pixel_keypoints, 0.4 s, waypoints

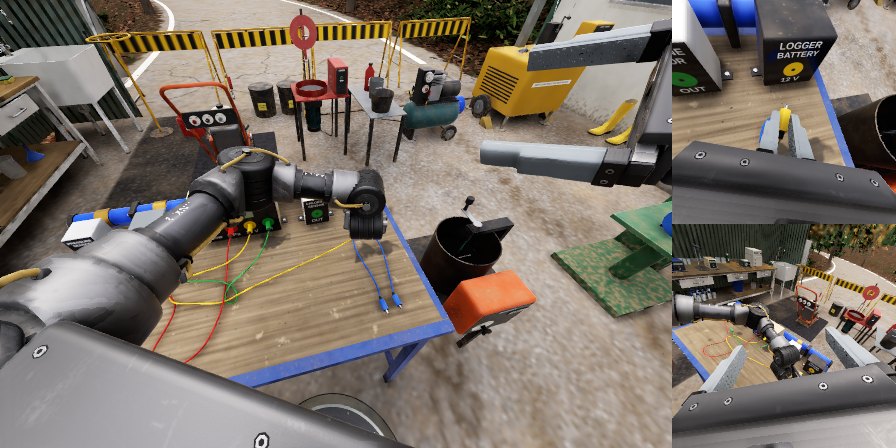R 167 -109 217, -72 -29 63, 52 -82 22, 110. L 89 -7 749, 11 -3 99, 99 11 -10, 13. Base. Head 16 48. Camera 635, 0 -67 -74

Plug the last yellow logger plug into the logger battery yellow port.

R894309500 L546484559538483553532484546 B500500500
